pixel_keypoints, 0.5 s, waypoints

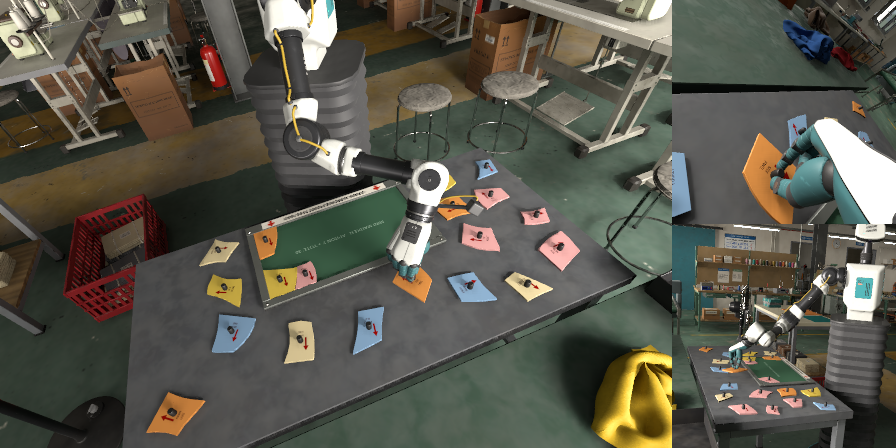R 176 114 791, 12 68 72, -52 66 -54, 1, tips 15 35 125, 16 59 126, 7 44 69, -10 40 61, -21 40 55. Base. Camera 737, -13 -68 -72

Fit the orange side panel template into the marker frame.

R581492540578540535579547538t501508498i501492498m500501497r500501498l500500497 B500500500
